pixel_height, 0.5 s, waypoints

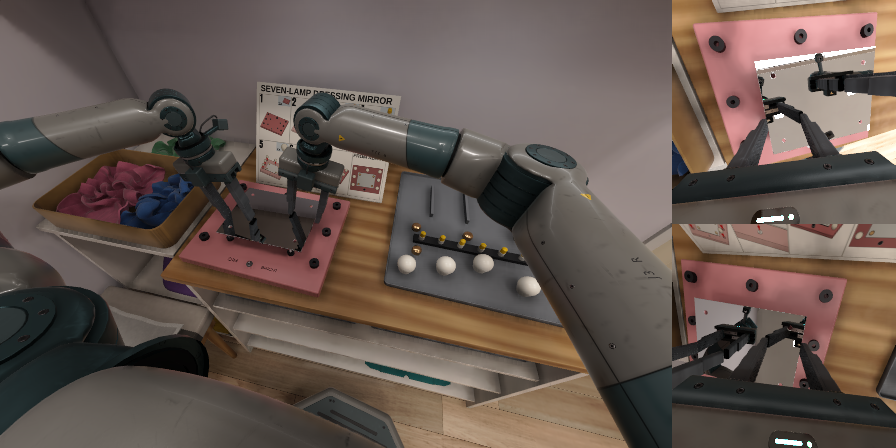R -77 478 449, -18 98 5, 95 19 -26, 61. L -247 479 446, 20 98 -6, 94 -20 -26, 61. Base. Head 22 49. Camera 569, 0 76 65, 100 0 0

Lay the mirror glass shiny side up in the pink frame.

R298216074501500502499 L234217073500500499499
